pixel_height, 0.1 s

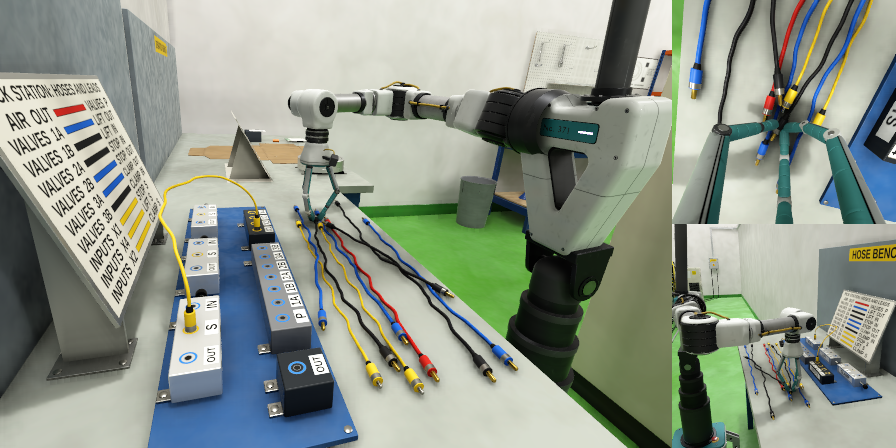R -41 337 961, 0 100 0, -100 0 -8, 5, tips 0 -16 200, 4 4 201, -4 3 201. Base. Camera 354, 2 35 94, 100 -6 0

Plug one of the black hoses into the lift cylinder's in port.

R312214018500500500498t500509497i488493495m512493495 B500500500
